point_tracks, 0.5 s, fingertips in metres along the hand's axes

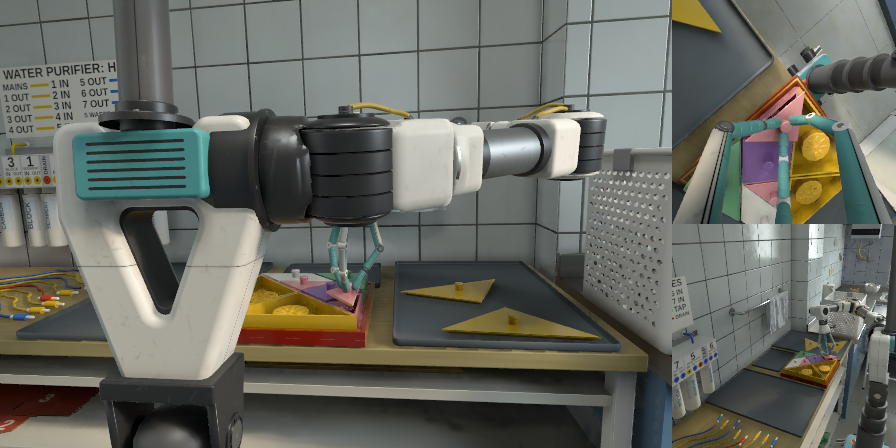R 23 116 794, -8 100 -6, -97 -9 -21, 13, tips 0 -10 198, 13 7 199, -12 6 199. Base. Camera 324, -4 -99 -15
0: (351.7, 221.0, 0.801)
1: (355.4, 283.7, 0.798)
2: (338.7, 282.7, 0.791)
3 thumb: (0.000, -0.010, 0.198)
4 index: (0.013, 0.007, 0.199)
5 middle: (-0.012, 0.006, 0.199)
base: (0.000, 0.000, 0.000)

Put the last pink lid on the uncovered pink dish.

0: (352.4, 221.5, 0.802)
1: (352.8, 283.9, 0.797)
2: (342.8, 283.3, 0.793)
3 thumb: (-0.001, -0.004, 0.196)
4 index: (-0.003, 0.000, 0.193)
5 middle: (0.002, 0.001, 0.194)
